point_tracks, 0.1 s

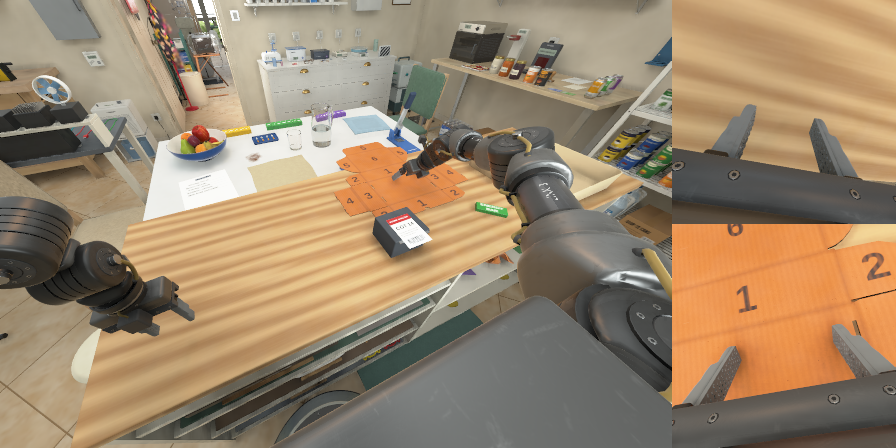R 290 -205 927, -24 14 96, 92 -28 27, 101. L -348 207 474, 8 67 74, 91 -35 22, 60. Base. Head -24 46. Camera 547, 0 -69 -72
0: (422.8, 161.7, 0.811)
1: (392.6, 176.8, 0.911)
2: (417.0, 170.3, 0.943)
10: (127.2, 297.0, 0.385)
11: (190.5, 312.6, 0.483)
12: (150.0, 329.7, 0.465)
base: (0.000, 0.000, 0.000)
head: (-0.421, 0.804)

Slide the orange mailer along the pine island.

0: (422.5, 163.3, 0.816)
1: (392.3, 178.0, 0.915)
2: (416.6, 171.6, 0.948)
10: (127.0, 297.1, 0.385)
11: (190.4, 312.6, 0.482)
12: (149.9, 329.7, 0.465)
